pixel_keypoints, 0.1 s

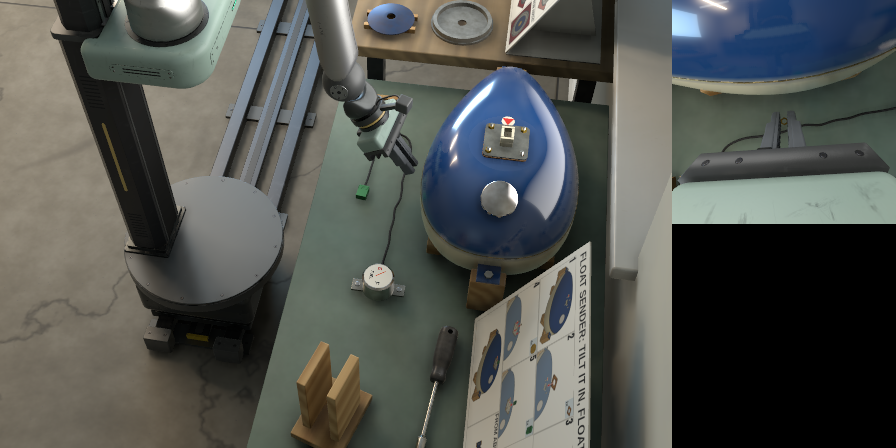R 139 -113 1752, 56 64 52, -35 75 -55, 9. Camera 1399, -4 -60 -80

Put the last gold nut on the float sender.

R535315472572376473569390475
